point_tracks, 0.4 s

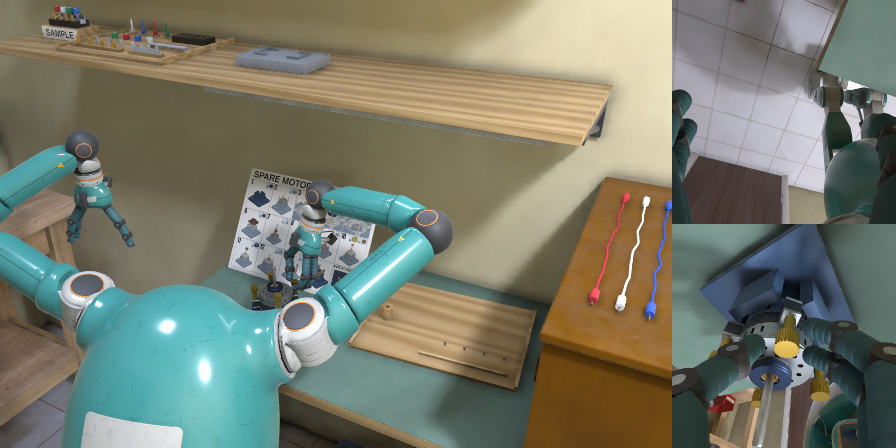R -101 139 1538, -28 88 38, 55 48 -69, 27, tips 0 -23 146, 12 22 147, -12 21 147. L -563 34 1497, 0 89 46, 98 10 -20, 126, tips 0 75 145, 12 -74 147, -12 -74 147. Camera 1815, 0 -89 -46
0: (306.9, 236.9, 1.492)
1: (289.1, 274.2, 1.555)
2: (298.8, 284.4, 1.522)
3: (0.000, -0.023, 0.146)
4: (0.012, 0.022, 0.147)
5: (-0.012, 0.021, 0.147)
10: (91.0, 191.5, 1.441)
11: (127.9, 240.2, 1.482)
12: (73.0, 233.8, 1.511)
13: (0.000, 0.075, 0.145)
14: (0.012, -0.074, 0.147)
15: (-0.012, -0.074, 0.147)

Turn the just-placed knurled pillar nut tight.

0: (306.4, 237.2, 1.491)
1: (284.1, 276.9, 1.536)
2: (302.5, 282.3, 1.538)
4: (0.012, 0.021, 0.147)
10: (91.1, 191.5, 1.441)
11: (127.9, 240.3, 1.482)
12: (73.1, 233.9, 1.511)
